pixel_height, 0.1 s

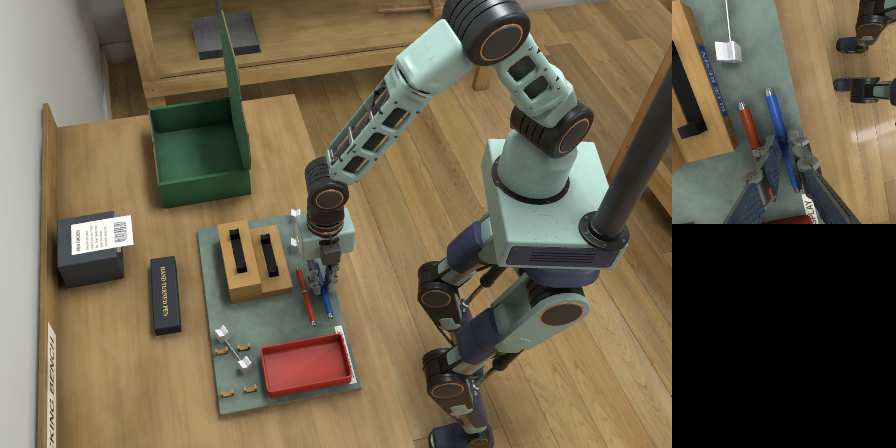R 10 1079 749, 0 100 0, 97 0 25, 12. Base. Camera 1118, 3 77 64, 100 -3 0

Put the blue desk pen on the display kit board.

R322283037500500500496 B500500500
